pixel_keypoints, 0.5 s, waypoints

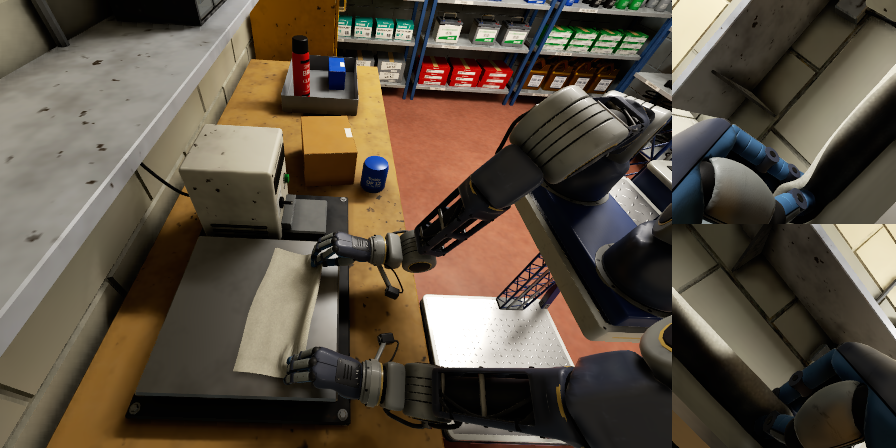R -43 79 636, -85 37 39, -53 -55 -65, 0, tips 12 30 104, 18 39 104, 3 38 105, -10 38 102. L -72 233 497, -84 26 47, 53 61 59, 0, tips 14 -29 103, 18 -39 105, 4 -33 103, -10 -38 103. Camera 618, 5 -66 -75

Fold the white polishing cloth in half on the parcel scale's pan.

R529525499482557500476551500t507540475i496476485m502488492r500501500 L518703496459712498452706499t504466480i497523486m501508495
